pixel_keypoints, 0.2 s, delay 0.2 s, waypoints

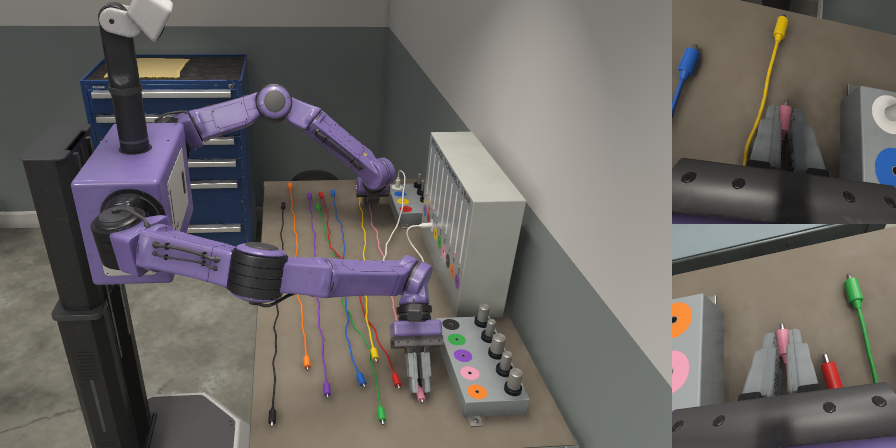R 160 309 1108, 4 96 -26, -100 2 -7, 12. L 101 -83 1795, -7 26 96, 100 -3 7, 12. Base. Camera 1684, 2 -87 -50

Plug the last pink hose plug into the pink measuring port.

R583607454593702481582703485 L533420443541443444533442447 B500500500
